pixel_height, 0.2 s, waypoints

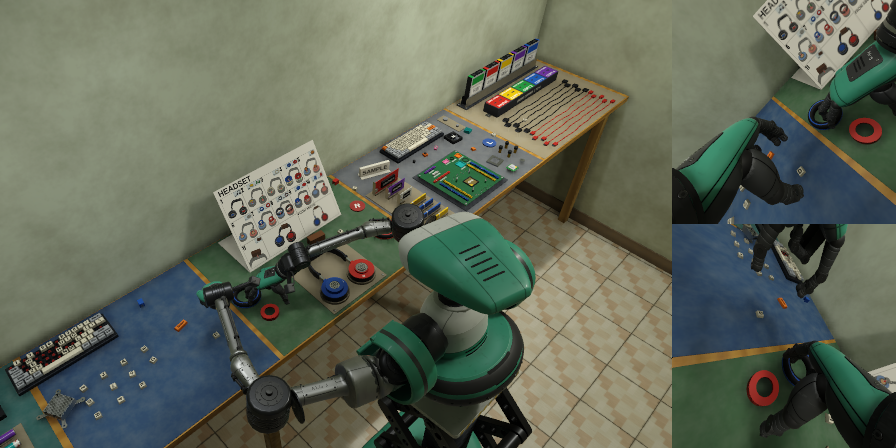R -213 1374 1078, 0 100 1, -100 0 5, 96, tips 15 -10 123, 24 104 124, 6 105 125, -10 40 66, -21 39 60. L -330 1291 982, 1 100 1, 45 0 -89, 69, tips 15 -5 124, 23 -89 125, 7 -89 125, -10 -40 66, -22 -39 59. Base. Camera 1426, 0 70 72, 100 0 0

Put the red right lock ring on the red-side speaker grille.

R268301048500500500477t500515501i500485501m500488500r500500500l500500500 L222308134500500500501t501500500i500500500m500500500r500500500l500500499 B500500500
